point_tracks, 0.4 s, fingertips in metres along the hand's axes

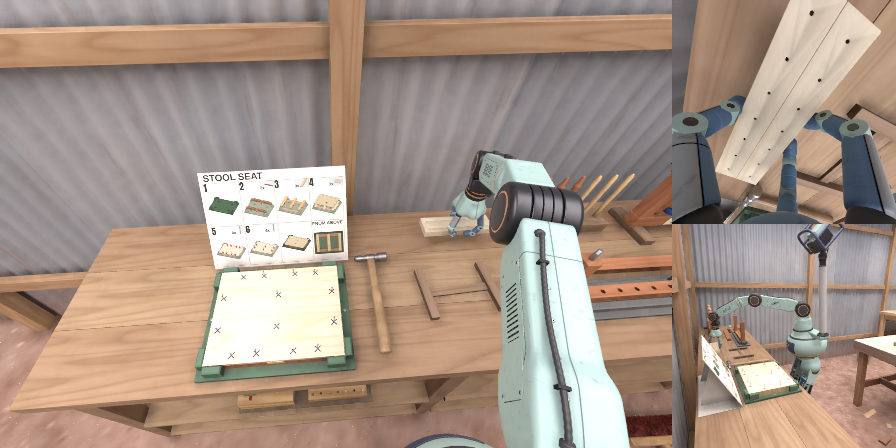R 398 15 953, -1 66 75, 7 75 -66, 57, tips 0 -54 147, 19 20 143, -19 20 143. Base. Head -5 48. Camera 1564, 0 -67 -74
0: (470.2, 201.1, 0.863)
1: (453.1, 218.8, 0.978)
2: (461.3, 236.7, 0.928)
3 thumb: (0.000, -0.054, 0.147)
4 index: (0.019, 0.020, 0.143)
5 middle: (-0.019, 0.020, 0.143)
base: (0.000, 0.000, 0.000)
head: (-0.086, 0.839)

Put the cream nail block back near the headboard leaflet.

0: (469.3, 203.4, 0.870)
1: (453.1, 222.3, 0.980)
2: (459.7, 236.7, 0.939)
3 thumb: (0.000, -0.029, 0.143)
4 index: (0.009, 0.005, 0.137)
5 middle: (-0.010, 0.006, 0.138)
